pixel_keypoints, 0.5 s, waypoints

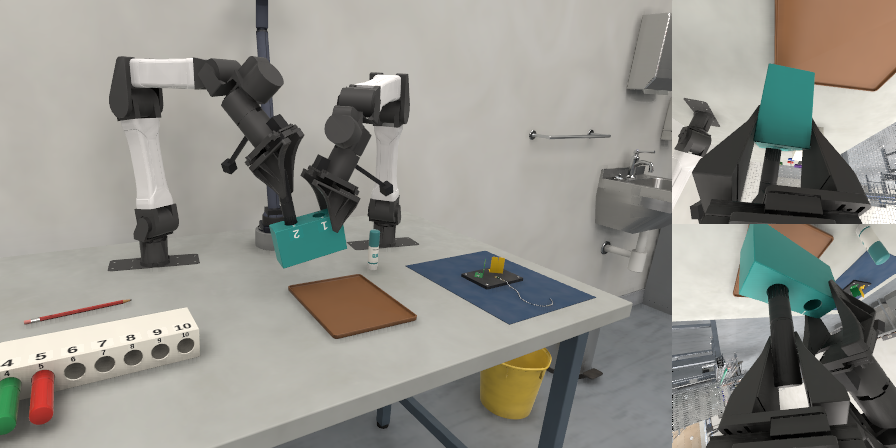R -100 -65 889, 62 78 6, 41 -39 82, 24. L -6 -2 949, -46 88 11, 35 29 -89, 50. Camera 421, 5 -96 -29

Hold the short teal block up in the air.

R412399512447475517455465507 L523420500502504505491491496
